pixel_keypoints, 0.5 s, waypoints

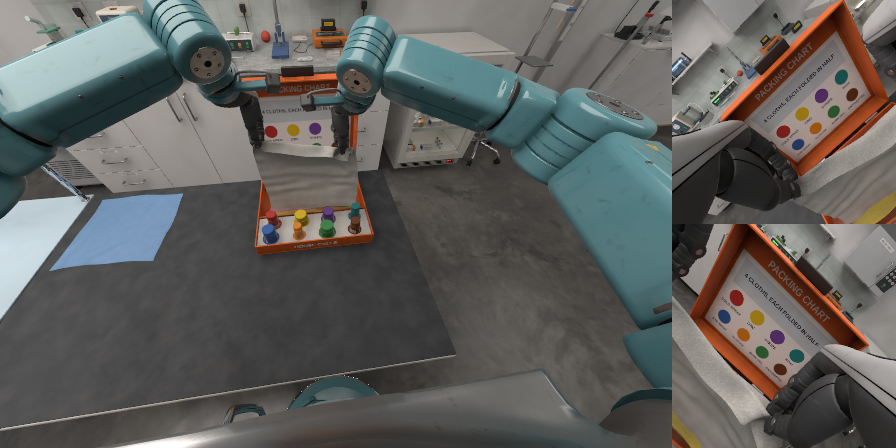R 11 -184 521, 0 61 79, -14 -78 61, 0, tips 14 33 124, 21 45 124, 3 45 125. L -168 -179 479, 0 61 79, 14 78 -61, 0, tips 16 -44 124, 22 -58 124, 4 -51 124. Base. Head -8 52. Camera 522, 0 -62 -79

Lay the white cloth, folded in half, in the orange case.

R505319538504400532503393531t504532487i497482490m502491494 L407305543424395535424387534t502470484i498518492m500509495 B500500500
